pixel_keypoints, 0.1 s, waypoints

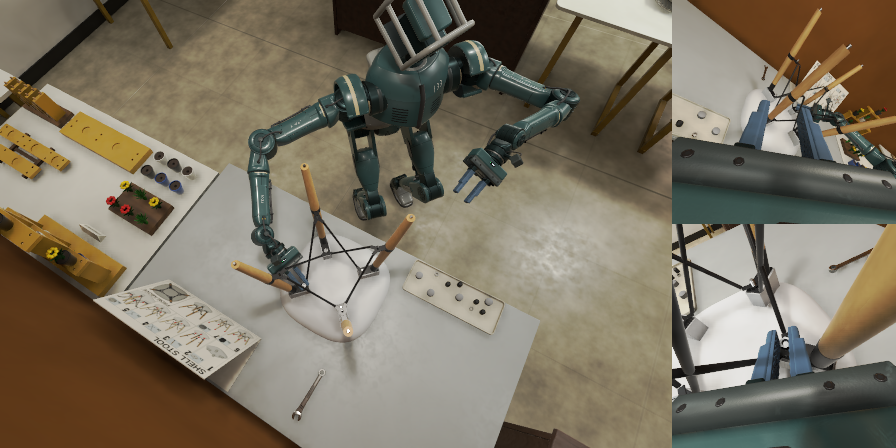R -108 198 1198, 61 77 18, -75 63 -21, 12. L 356 -84 1018, -64 77 -2, -75 -63 -21, 34. Base. Camera 2003, -6 -40 -91

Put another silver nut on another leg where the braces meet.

R443547501469585501464591503 L652405500619444500632463500 B500500500
